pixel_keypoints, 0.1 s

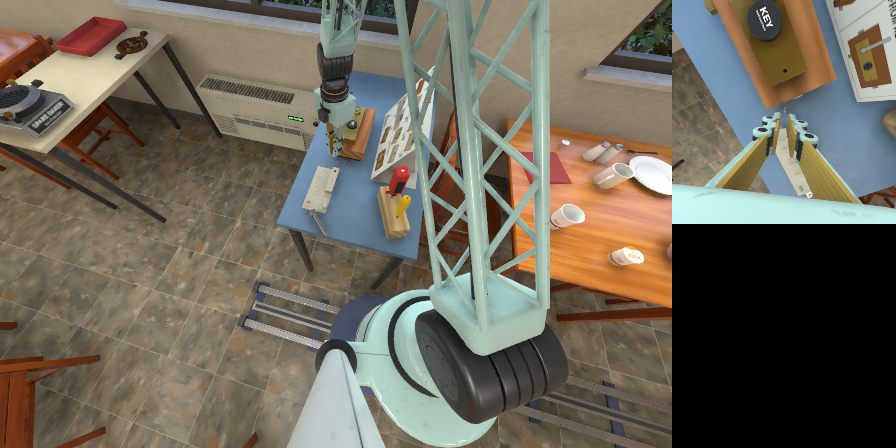R -7 -308 928, -1 44 90, 68 66 -32, 13. Base. Camera 792, 0 -43 -90

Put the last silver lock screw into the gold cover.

R497356514495388512500394513 B500500500
